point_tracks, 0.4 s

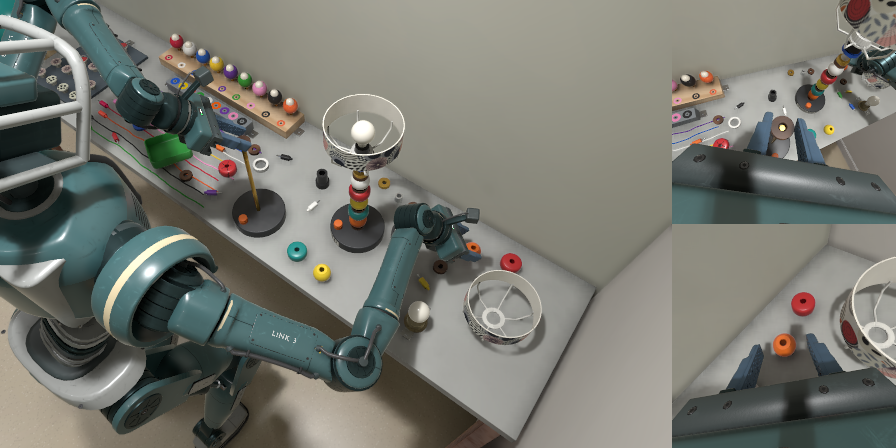R 291 43 1102, 68 24 69, 24 82 -52, 61. L -186 -168 984, 66 16 73, 36 79 -49, 31. Base. Camera 1026, -1 -53 -85
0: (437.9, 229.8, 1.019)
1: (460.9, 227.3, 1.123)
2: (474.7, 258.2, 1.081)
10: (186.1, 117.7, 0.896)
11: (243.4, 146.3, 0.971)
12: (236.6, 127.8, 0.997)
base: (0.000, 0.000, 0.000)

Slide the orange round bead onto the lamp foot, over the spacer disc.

0: (441.7, 234.2, 1.046)
1: (464.0, 231.3, 1.149)
2: (477.6, 261.6, 1.107)
10: (193.8, 138.1, 0.942)
11: (247.6, 162.8, 1.019)
12: (241.8, 146.8, 1.041)
